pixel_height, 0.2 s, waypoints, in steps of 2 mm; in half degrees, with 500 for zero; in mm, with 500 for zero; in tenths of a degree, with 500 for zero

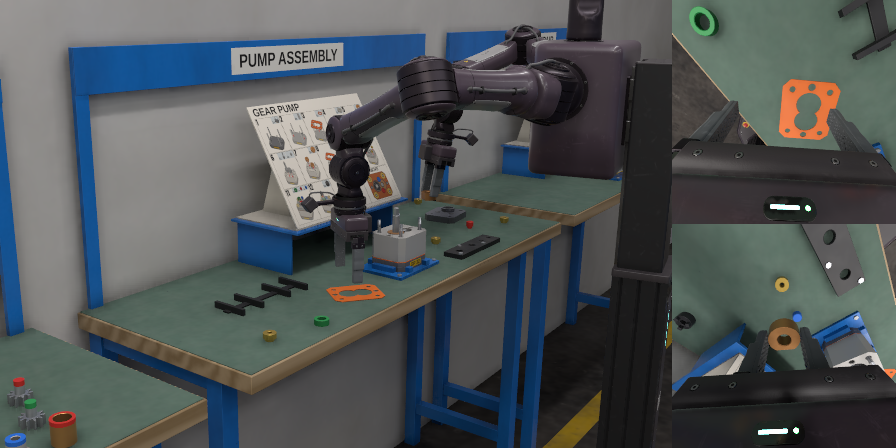R 243 450 2042, -17 98 -5, 36 1 -93, 38. L 29 522 1614, 0 100 -1, -29 1 96, 108. Base. Camera 1444, 0 26 97, 100 -1 0

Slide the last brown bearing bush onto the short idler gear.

R425191501499484500484 L347268461500500500500 B500500500
